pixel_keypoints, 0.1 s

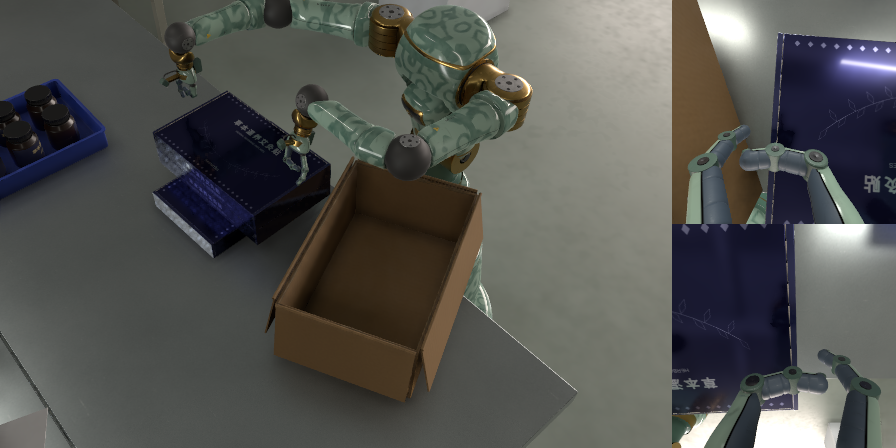R -344 -293 1679, -1 66 75, -70 -54 46, 2, tips 0 19 70, 0 32 97. L -101 -109 1522, -31 82 48, -71 -54 46, 2, tips 0 -19 69, 0 -32 97. Camera 1261, 1 -66 -75

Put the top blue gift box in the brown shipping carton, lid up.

R351272518359336518355331516i500500500 L468369520450438518455444520t500500500i500500500
